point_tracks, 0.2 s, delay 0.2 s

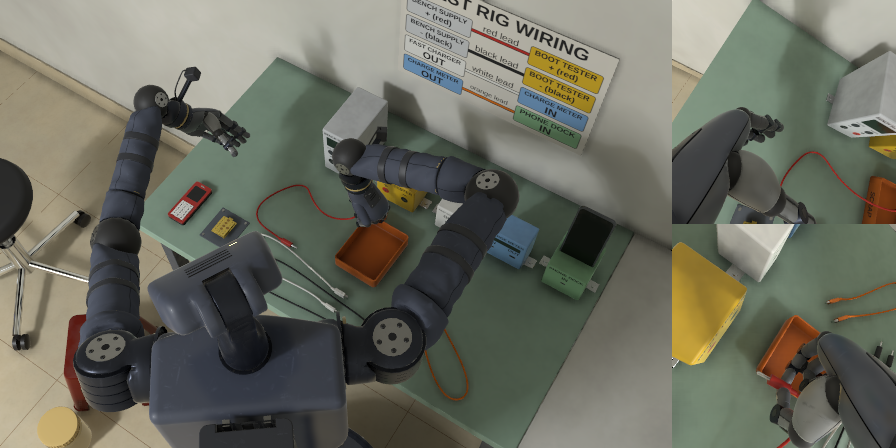R 58 -29 1755, -30 24 93, 75 66 7, 0, tips 18 36 105, 19 56 107, 6 45 63, -10 43 56, -22 41 51. L -218 -180 1765, 74 64 21, -9 40 -91, 96, tips 15 12 123, 21 -106 124, 4 -106 125, -13 -107 122, -28 -104 102. Base. Camera 1569, -3 -51 -86
0: (379.9, 195.5, 1.643)
1: (357.7, 207.0, 1.754)
2: (364.4, 213.0, 1.755)
3: (0.018, 0.036, 0.105)
4: (0.019, 0.056, 0.107)
5: (0.006, 0.045, 0.063)
6: (-0.010, 0.043, 0.056)
7: (-0.022, 0.041, 0.051)
10: (195.9, 106.8, 1.740)
11: (232.2, 150.8, 1.712)
12: (242.9, 134.7, 1.817)
13: (0.015, 0.012, 0.123)
14: (0.021, -0.106, 0.124)
15: (0.004, -0.106, 0.125)
16: (-0.013, -0.107, 0.122)
17: (-0.028, -0.104, 0.102)
base: (0.000, 0.000, 0.000)

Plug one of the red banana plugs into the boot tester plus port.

0: (391.6, 182.6, 1.674)
1: (369.7, 194.3, 1.785)
2: (376.1, 200.3, 1.786)
3: (0.021, 0.054, 0.095)
4: (0.023, 0.038, 0.094)
7: (-0.021, 0.041, 0.051)
10: (195.8, 106.8, 1.740)
11: (232.1, 150.8, 1.712)
12: (242.9, 134.7, 1.818)
